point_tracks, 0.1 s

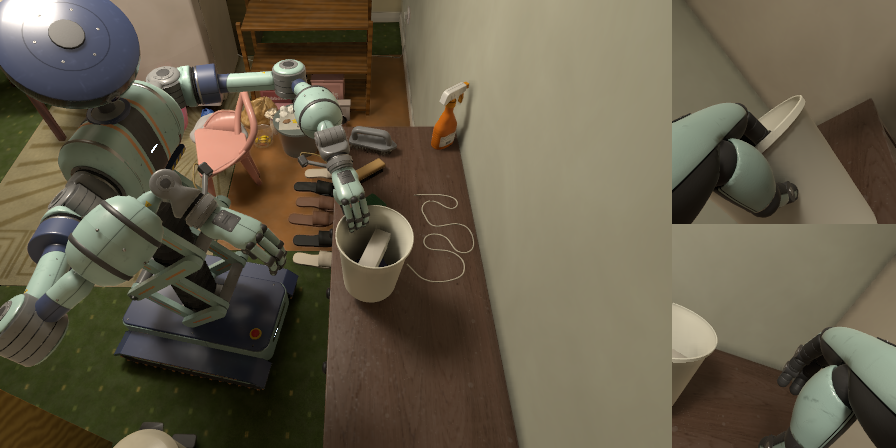R -135 63 843, 33 65 68, 85 12 -52, 52, tips 15 13 124, 21 80 125, 4 80 126, -12 81 121. L 39 4 1061, 20 89 42, -26 -36 89, 0, tips 15 -40 123, 20 -57 124, 4 -50 125, -13 -51 122. Camera 1043, -3 -60 -80
0: (235.1, 214.2, 0.761)
1: (251.3, 252.8, 0.862)
2: (279.7, 258.7, 0.825)
3: (0.015, 0.013, 0.124)
4: (0.021, 0.080, 0.125)
5: (0.004, 0.080, 0.126)
6: (-0.012, 0.081, 0.121)
10: (341.4, 178.9, 1.011)
11: (349.7, 223.3, 1.070)
12: (352.2, 226.3, 1.052)
13: (0.015, -0.040, 0.123)
14: (0.020, -0.057, 0.124)
15: (0.004, -0.050, 0.125)
16: (-0.013, -0.051, 0.122)

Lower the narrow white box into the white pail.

0: (224.3, 224.8, 0.746)
1: (242.9, 265.1, 0.843)
2: (271.2, 270.8, 0.804)
10: (342.5, 187.6, 1.017)
11: (351.1, 231.5, 1.075)
12: (353.5, 234.6, 1.057)
13: (0.013, -0.060, 0.115)
14: (0.020, -0.047, 0.120)
15: (0.005, -0.040, 0.119)
16: (-0.013, -0.050, 0.121)
